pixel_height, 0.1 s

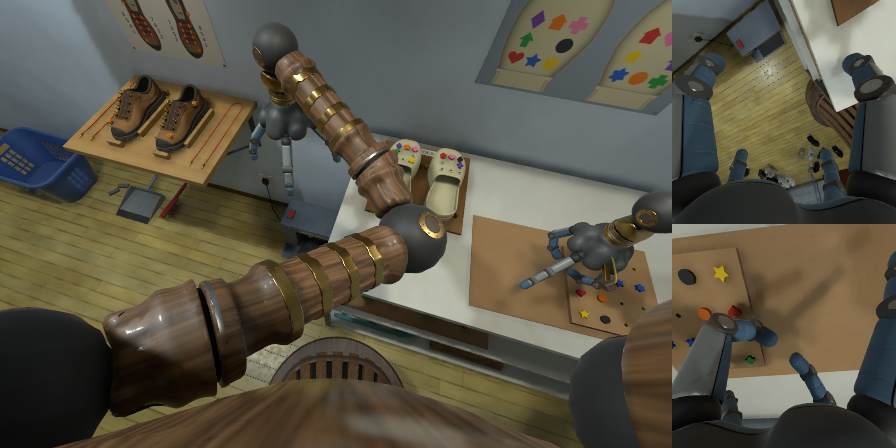R 620 766 294, 0 100 0, -42 0 91, 31, tips 0 -25 163, 145 0 158, 0 25 163, -144 0 159. L -110 596 537, 0 100 0, 100 0 -4, 195, tips 0 110 179, 110 0 179, 0 -110 179, -110 0 179. Base. Camera 853, 0 87 48, 100 0 0

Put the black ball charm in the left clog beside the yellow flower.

R578280077500500500499t500500500i500500500m500500500r498500498 L294155258 B500500500
